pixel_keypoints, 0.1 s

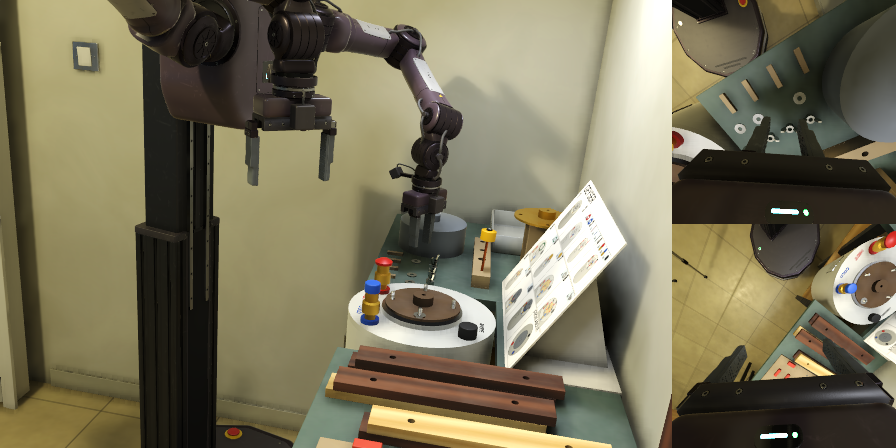R -72 -76 1077, -7 95 31, 88 -9 47, 110. L 198 37 1643, -7 95 31, 71 -17 68, 38. Base. Camera 1430, 6 -95 -31

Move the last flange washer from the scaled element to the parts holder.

R458310499415430499491422499 L591453467594525467577531469 B500500500
